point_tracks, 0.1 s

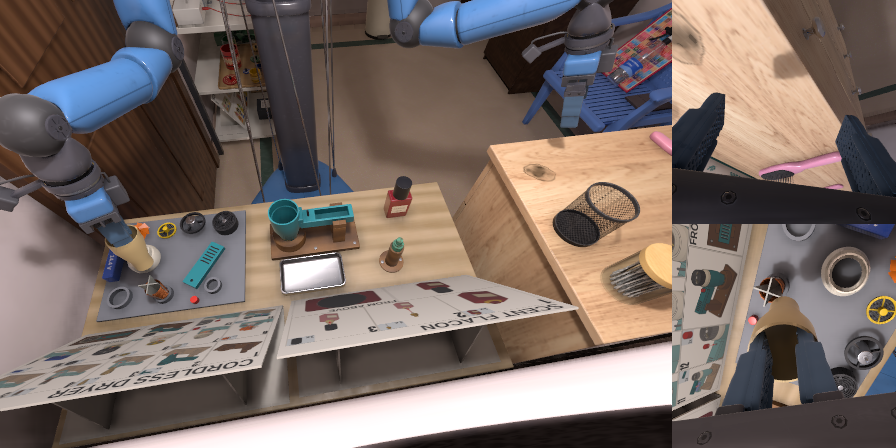R -387 24 542, -2 66 75, -59 -62 52, 23. L 509 -250 638, 37 64 68, 53 -74 41, 94. Base. Camera 1461, 1 -51 -86
0: (80.8, 186.9, 0.452)
1: (124.3, 244.2, 0.531)
2: (119.0, 229.0, 0.553)
10: (584.7, 47.5, 0.557)
11: (578.6, 90.9, 0.662)
12: (568.1, 121.8, 0.615)
base: (0.000, 0.000, 0.000)

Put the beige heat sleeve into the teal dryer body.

0: (111.1, 163.8, 0.458)
1: (147.5, 227.7, 0.528)
2: (143.9, 213.2, 0.555)
10: (584.6, 47.5, 0.557)
11: (578.5, 90.9, 0.662)
12: (568.0, 121.8, 0.614)
